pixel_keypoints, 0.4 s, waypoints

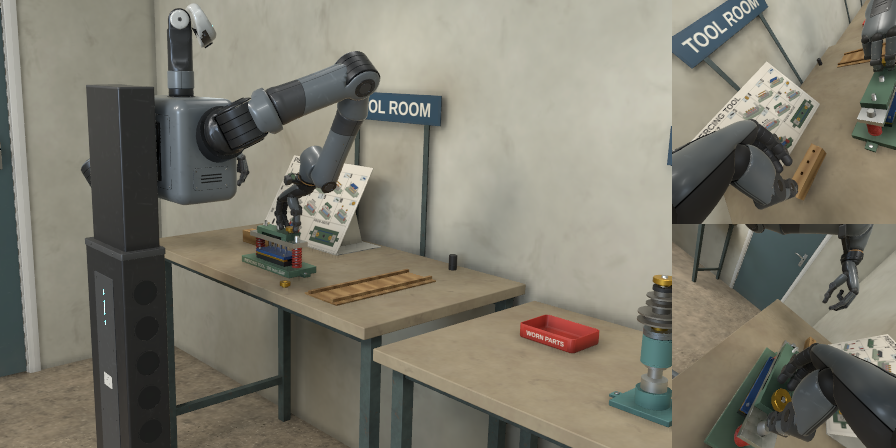R -132 6 2229, 0 98 21, -60 -17 78, 40, tips 17 19 124, 26 75 124, 6 75 124, -13 40 67. L -329 -137 2507, -1 98 20, -98 3 -21, 18, tips 17 -29 124, 25 -64 125, 6 -64 125, -13 -40 67. Base. Camera 1393, 1 -98 -20

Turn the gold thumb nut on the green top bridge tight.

R454440500466501510442501490t500500500i500501500m500499500r500500500 L397379500392435501401435500t500501500i500500500m500500500r500500500 B500500500
